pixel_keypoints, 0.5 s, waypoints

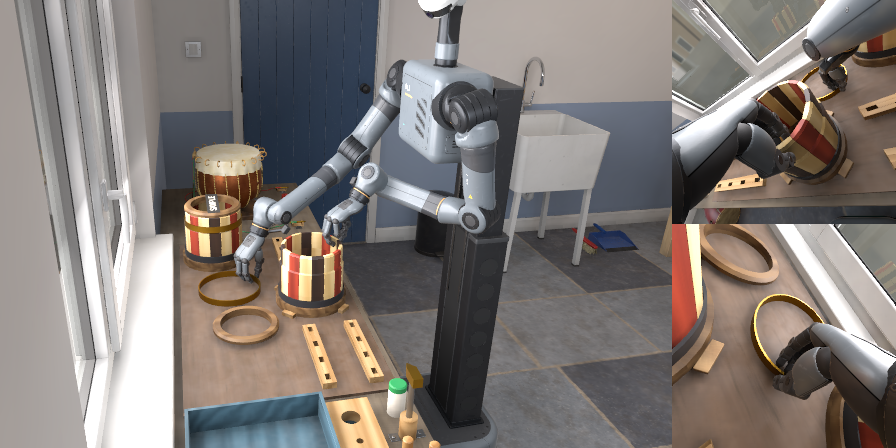R -268 168 1991, 6 88 48, -70 38 -61, 12, tips 17 33 124, 25 64 125, 6 61 125, -13 40 67. L 0 48 1878, -6 92 38, 84 -15 52, 16, tips 17 -32 123, 25 -65 124, 6 -64 124, -14 -43 57. Base. Camera 980, 3 -92 -40

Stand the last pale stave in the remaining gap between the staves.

R412527500420573498415577501t500504500i500491500m500494499r500500500 L495454474502507478486512474t500510500i500492500m500492500r500502509 B500500500
